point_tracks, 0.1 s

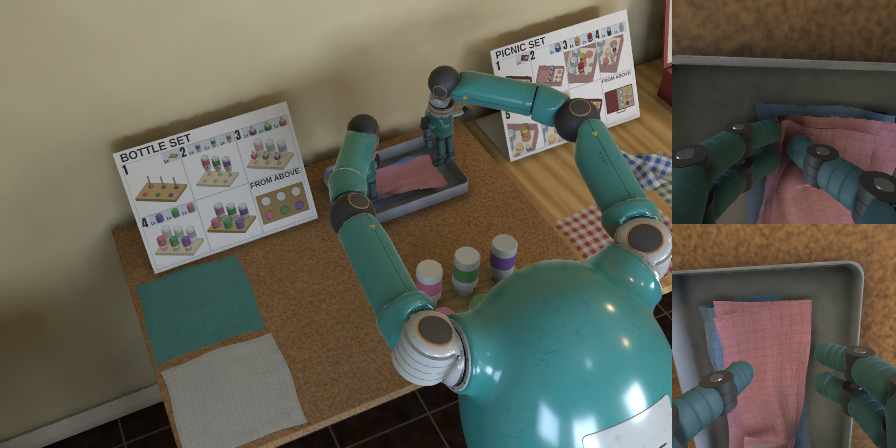R 244 -179 1913, 1 58 81, 40 74 -54, 40, tips 0 -29 145, 12 28 147, -12 28 147. L 66 -70 1941, 2 62 79, -38 -72 57, 4, tips 0 11 146, 12 -10 147, -12 -10 147. Base. Camera 1405, -6 -68 -73
0: (438.3, 116.6, 1.815)
1: (428.0, 142.1, 1.929)
2: (439.4, 158.9, 1.896)
3: (0.000, -0.029, 0.145)
4: (0.012, 0.028, 0.147)
5: (-0.012, 0.028, 0.147)
10: (361.8, 162.7, 1.847)
11: (359.3, 191.8, 1.948)
12: (363.1, 198.4, 1.934)
13: (0.000, 0.011, 0.146)
14: (0.012, -0.010, 0.147)
15: (-0.012, -0.010, 0.147)
base: (0.000, 0.000, 0.000)

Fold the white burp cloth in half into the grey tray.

0: (438.3, 116.6, 1.815)
1: (428.0, 142.1, 1.929)
2: (439.4, 159.0, 1.896)
3: (0.000, -0.029, 0.146)
10: (360.9, 159.8, 1.843)
11: (358.2, 188.5, 1.946)
12: (362.0, 195.3, 1.932)
14: (0.012, -0.011, 0.147)
